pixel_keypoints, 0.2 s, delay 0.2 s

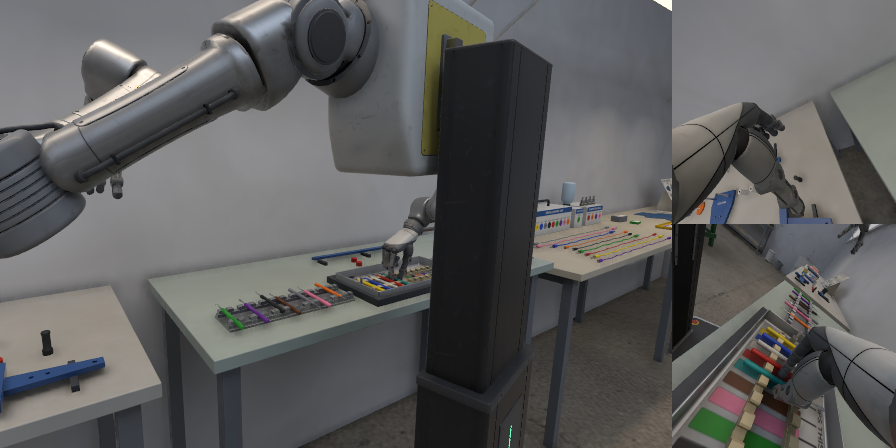R 184 159 1250, -9 99 15, -83 1 -56, 5, tips 16 35 135, 17 64 135, 7 47 75, -11 44 66. L -439 -67 790, -1 98 18, 77 13 -63, 104, tips 9 10 133, 25 -112 135, 6 -113 135, -11 -113 131. Base. Camera 1261, 2 -98 -18

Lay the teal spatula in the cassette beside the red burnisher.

R563515499563572501555574497t500500500i499503501m500500500r500500500 L267351500287450500260443500 B500500500
